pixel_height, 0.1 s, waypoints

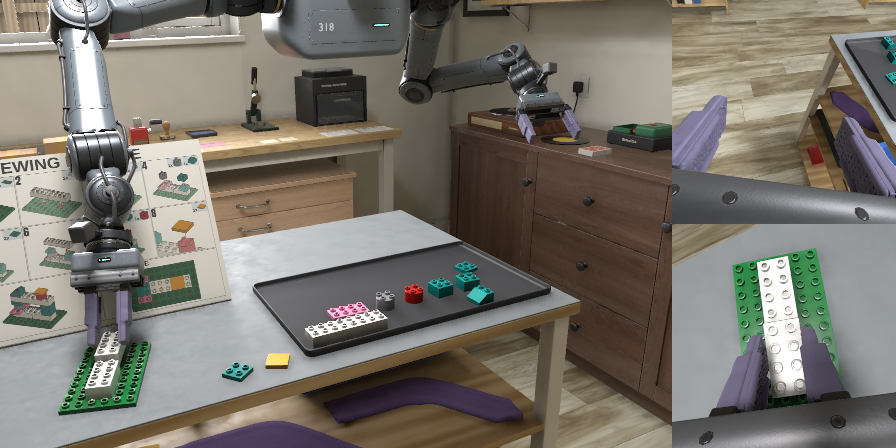R -338 424 780, 10 79 -61, -99 0 -16, 30. L 489 269 1393, 10 51 -85, -100 5 -8, 94. Base. Camera 471, -1 32 95, 100 3 0

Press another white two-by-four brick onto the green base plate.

R108337044500498500470 L553133202 B500500500
